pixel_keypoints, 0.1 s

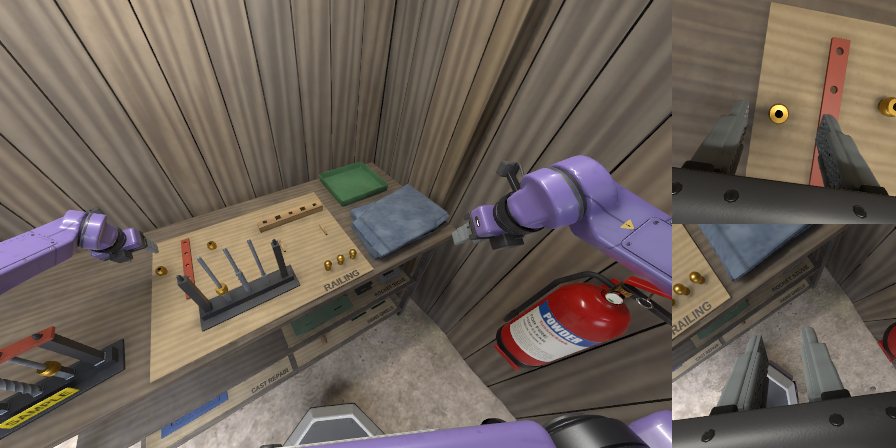R 285 28 486, -4 32 95, 100 -6 6, 32. L -590 87 676, -20 35 91, 88 -34 33, 61. Base. Head -5 46. Camera 684, 0 -70 -72

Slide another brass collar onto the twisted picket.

R672489502 L290543560325549546303561556 B500500500
